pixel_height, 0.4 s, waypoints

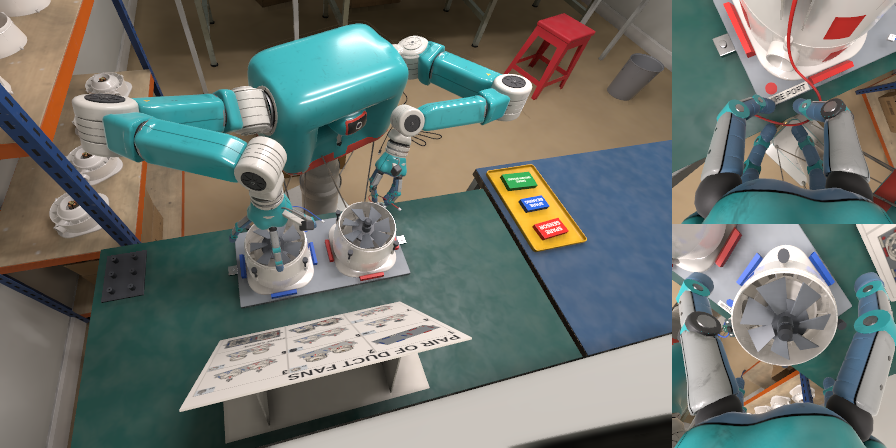R -94 617 366, 0 100 1, -97 0 -24, 126, tips 0 -85 115, 85 0 115, 0 85 115, -86 0 115. L 171 721 552, -19 84 -50, -76 -45 -46, 31, tips 0 22 123, 22 0 123, 0 -22 123, -22 0 123. Base. Camera 764, 5 84 54, 100 -6 0

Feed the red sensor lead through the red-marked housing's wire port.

R273232147t500500500i499500500m500501501r500500500 L379196043500498501495t500496500i497500500m500504500r504500500 B500500500
